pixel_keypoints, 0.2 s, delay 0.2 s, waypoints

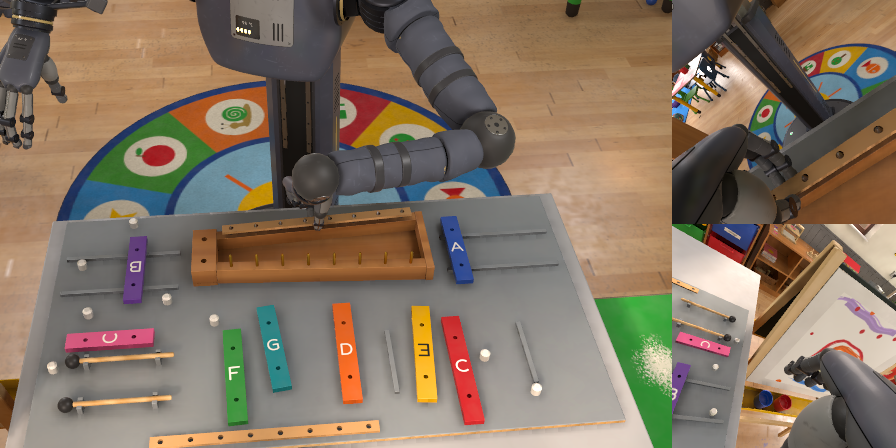R -459 -166 1300, -1 71 71, -28 68 -68, 96, tips 15 -12 123, 21 106 124, 4 106 125, -13 107 122, -28 104 102. L -33 -10 1481, -1 70 71, 15 71 -69, 13, tips 15 -34 124, 24 -62 125, 6 -62 125, -10 -42 56, -22 -41 51. Camera 1104, 1 -71 -71

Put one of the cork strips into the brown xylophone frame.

R190244500227309500190375500 L480419504482501507480489501t501487496i499507498m500506498r500499499l500500500
